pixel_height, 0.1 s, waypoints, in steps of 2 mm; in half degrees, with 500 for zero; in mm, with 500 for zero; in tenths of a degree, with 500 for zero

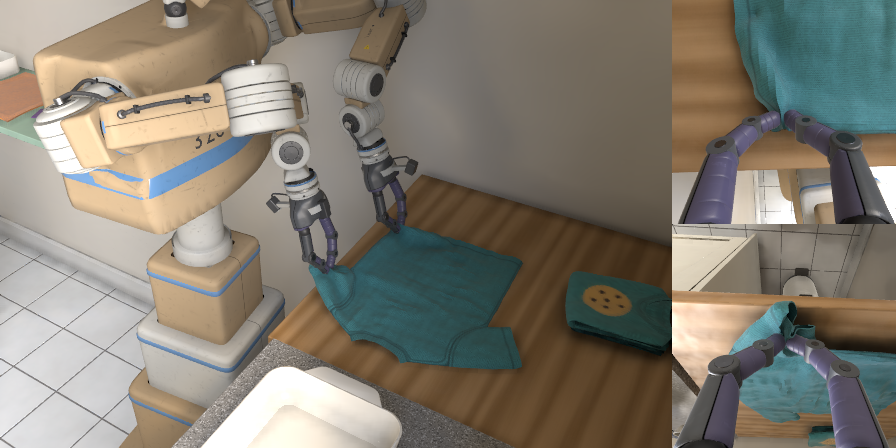R -19 773 955, 25 96 -15, 51 1 86, 0, tips 0 -6 147, 0 10 148. L 122 783 1094, 32 93 -19, -52 0 -86, 1, tips 0 7 146, 0 -10 146. Base. Camera 1720, 0 58 81, 100 0 0

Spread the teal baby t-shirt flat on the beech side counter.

R317257476504500505501t500519490i500472485 L389220468503500506499t500483491i500525487
